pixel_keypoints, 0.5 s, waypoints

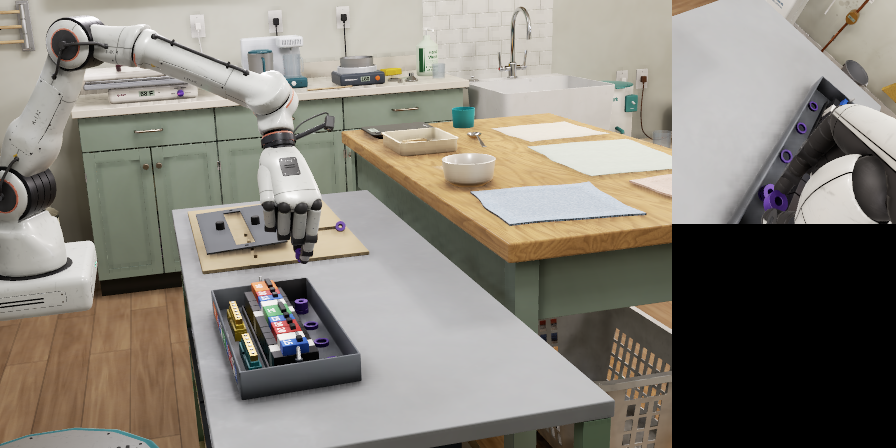R -66 47 1618, -2 89 45, 31 43 -85, 6, tips 22 48 176, 22 86 178, 10 64 89, -15 61 79, -31 59 72. Base. Camera 605, -5 -96 -27

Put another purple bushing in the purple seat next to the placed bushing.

R471495431470580433472589436t502515496i503486495m500500500r500500499l501500500
